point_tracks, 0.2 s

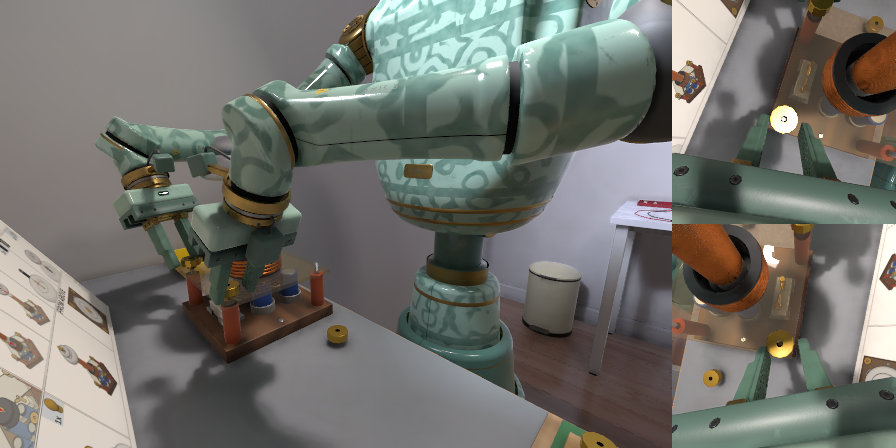R -253 55 509, 44 90 0, -44 21 -87, 33. L -130 81 392, -34 80 50, 67 -17 72, 35. Base. Camera 1046, -2 -97 -23
0: (151.6, 191.3, 0.509)
1: (196.4, 251.5, 0.532)
2: (168.4, 261.3, 0.486)
10: (252.0, 209.0, 0.332)
11: (251.9, 279.5, 0.412)
12: (212.9, 293.1, 0.372)
base: (0.000, 0.000, 0.000)

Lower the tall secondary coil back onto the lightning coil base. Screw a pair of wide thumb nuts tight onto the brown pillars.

0: (159.4, 191.4, 0.500)
1: (204.6, 252.7, 0.523)
2: (176.9, 262.9, 0.477)
10: (241.8, 207.1, 0.347)
11: (243.7, 275.3, 0.427)
12: (205.8, 287.9, 0.388)
